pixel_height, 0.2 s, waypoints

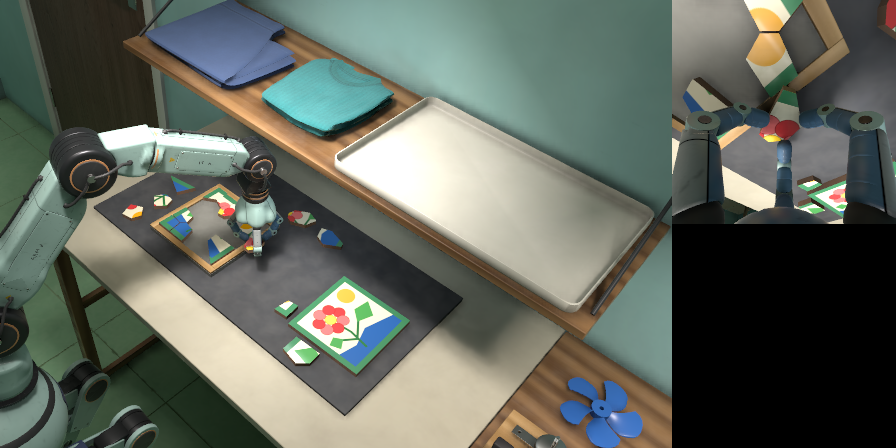R -105 1134 1115, 0 100 0, 93 0 -37, 36, tips 0 -26 133, 22 14 133, -22 14 133. Base. Camera 1178, 5 69 72, 100 -7 0

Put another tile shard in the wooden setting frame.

R243231045500473500485t500508496i489493494m511494494
